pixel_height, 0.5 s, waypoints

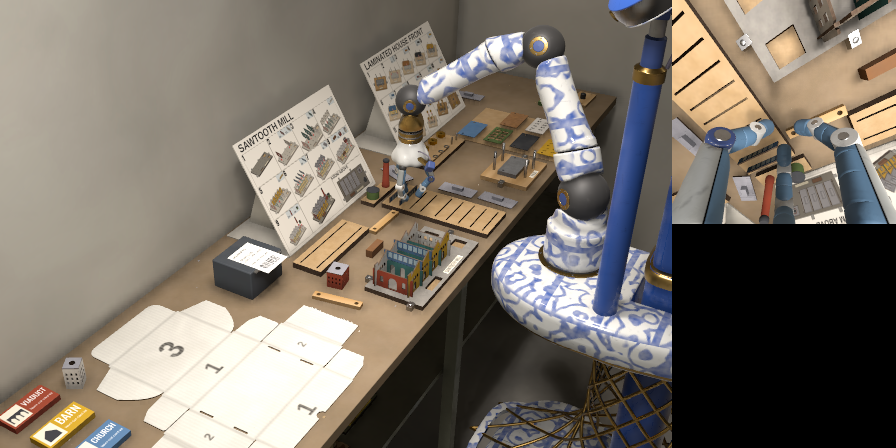R 174 1103 1914, 2 100 1, -100 2 4, 27, tips 0 -22 147, 19 11 147, -19 11 146. Base. Camera 1180, -1 53 85, 100 1 0

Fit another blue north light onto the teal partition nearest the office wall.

R407182045500558502499t500500500i499500500m501500500 B500500500
